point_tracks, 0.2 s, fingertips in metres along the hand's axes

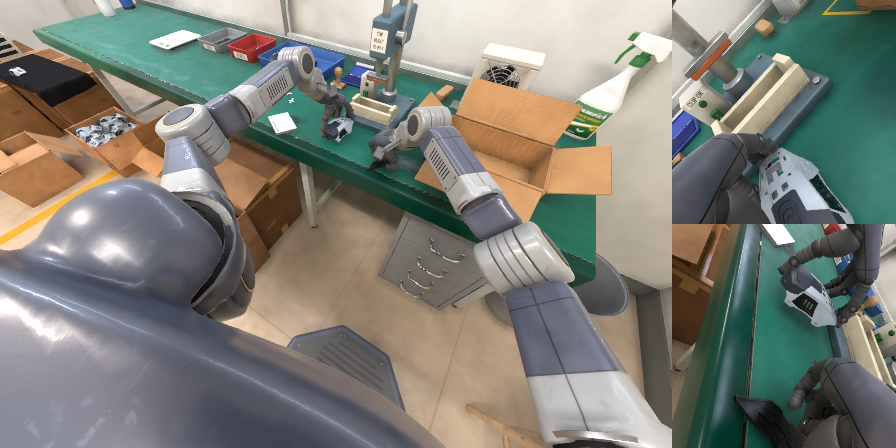R 143 -187 692, 13 44 89, -53 -72 44, 26, tips 16 19 107, 16 75 107, 6 44 74, -10 40 66, -22 39 59. L 0 -321 742, 0 55 84, -75 56 -37, 96, tips 15 8 123, 22 -116 119, 3 -108 124, -12 -65 121, -29 -73 110. Camera 480, 0 -55 -83
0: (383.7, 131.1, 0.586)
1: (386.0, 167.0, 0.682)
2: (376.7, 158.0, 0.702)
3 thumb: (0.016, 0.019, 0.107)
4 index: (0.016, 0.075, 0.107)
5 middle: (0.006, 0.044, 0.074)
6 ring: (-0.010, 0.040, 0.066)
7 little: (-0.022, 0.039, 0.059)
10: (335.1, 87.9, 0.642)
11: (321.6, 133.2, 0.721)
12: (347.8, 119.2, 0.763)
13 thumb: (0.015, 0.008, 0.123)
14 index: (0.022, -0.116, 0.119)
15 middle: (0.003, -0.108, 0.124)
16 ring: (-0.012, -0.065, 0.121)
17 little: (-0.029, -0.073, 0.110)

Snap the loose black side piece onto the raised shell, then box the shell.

0: (382.9, 132.5, 0.592)
1: (385.7, 168.6, 0.686)
2: (377.0, 159.7, 0.707)
4 index: (0.016, 0.076, 0.107)
7 little: (-0.021, 0.039, 0.059)
10: (335.1, 87.8, 0.642)
11: (322.3, 132.8, 0.722)
12: (347.2, 119.5, 0.762)
13 thumb: (0.014, -0.015, 0.124)
14 index: (0.020, -0.096, 0.125)
15 middle: (0.005, -0.092, 0.126)
17 little: (-0.029, -0.073, 0.111)
